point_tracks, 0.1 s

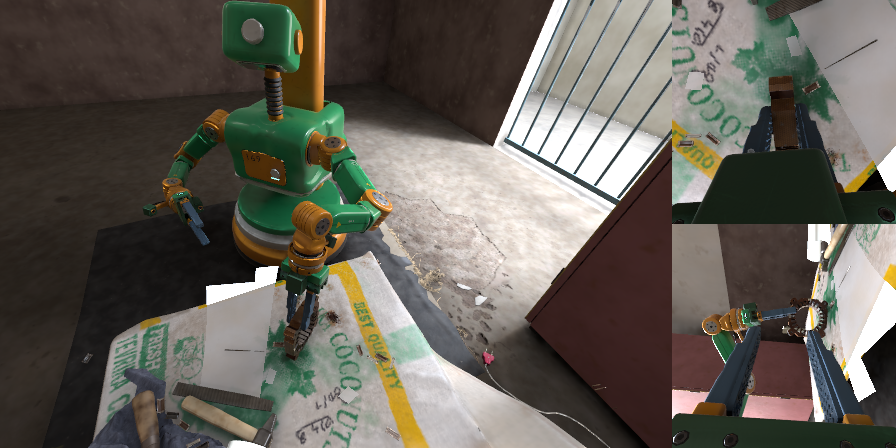R -334 20 756, 62 53 -58, -4 76 65, 46. L -76 193 615, -16 88 46, -91 -31 28, 22. Camera 661, 5 -76 -65
0: (184.6, 206.9, 0.826)
1: (197.2, 221.0, 0.735)
2: (203.6, 240.8, 0.778)
10: (303.9, 270.8, 0.561)
11: (288.3, 314.5, 0.621)
12: (306.4, 322.8, 0.609)

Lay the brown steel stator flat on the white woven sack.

0: (184.6, 206.8, 0.826)
1: (197.1, 220.8, 0.735)
2: (203.6, 240.7, 0.778)
10: (298.7, 264.2, 0.552)
11: (288.2, 311.5, 0.609)
12: (297.2, 315.3, 0.604)
